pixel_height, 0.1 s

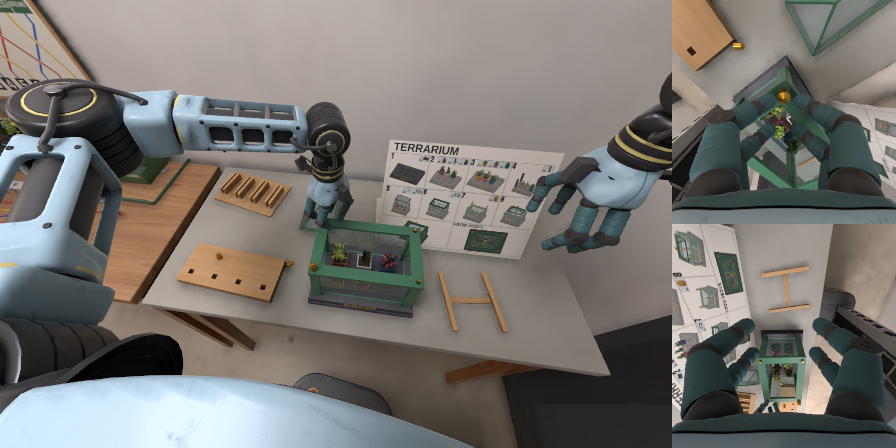R 350 314 233, 0 100 0, -15 0 -99, 60, tips 19 -38 131, 19 38 131, -19 38 131, -19 -38 131. L -16 442 351, 0 100 0, 69 0 72, 18, tips 19 18 131, 19 -16 131, -19 -17 131, -19 17 131. Base. Head 15 53. Camera 635, 0 80 60, 100 0 0

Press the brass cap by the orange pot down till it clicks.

R554224321500500500501t500500500i500500500m500500500r500500500 L328216193500500500509t500504500i500494500m500496500r500504500 B500500500
